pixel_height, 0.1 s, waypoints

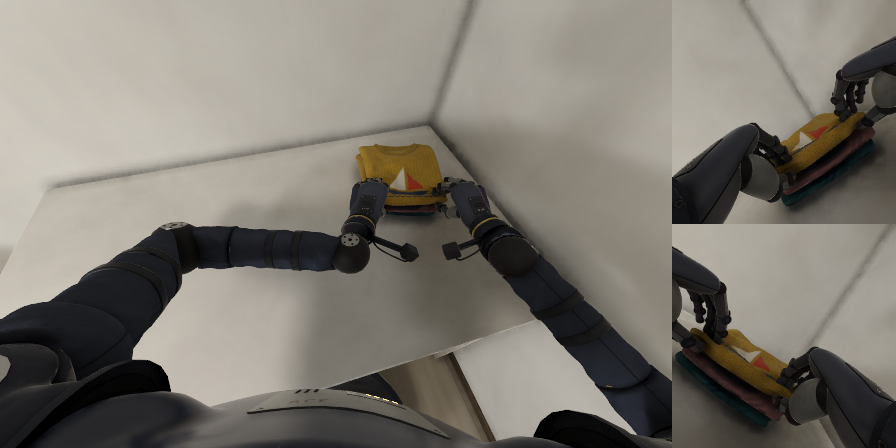R 254 471 411, -17 75 64, -9 -66 74, 14, tips 16 35 124, 21 63 125, 5 64 126, -13 66 123, -30 67 111. L 112 471 409, 29 74 60, -16 66 -73, 12, tips 16 -35 123, 21 -62 126, 5 -61 125, -13 -66 124, -30 -66 111. Base. Head 6 54. Camera 534, 0 81 58, 100 0 0

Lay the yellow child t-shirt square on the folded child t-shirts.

R438198064500500500533t499480501i500513500m499514499r500511498l503512499 L381198065501500500536t499519501i500485499m500485500r501488499l502487499 B500500500 E497500
